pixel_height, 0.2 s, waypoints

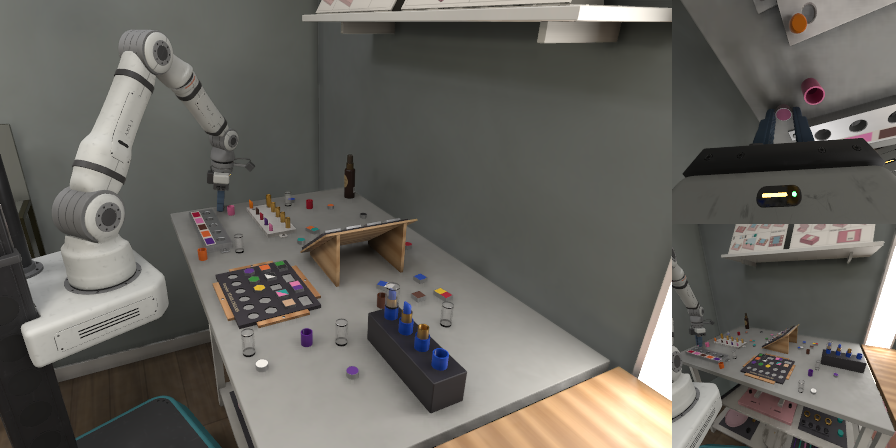R -375 548 1396, -14 99 -3, 18 0 -98, 25. Base. Camera 567, 0 40 92, 100 -1 0

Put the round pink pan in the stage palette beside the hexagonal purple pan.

R219205018500500500493 B500500500
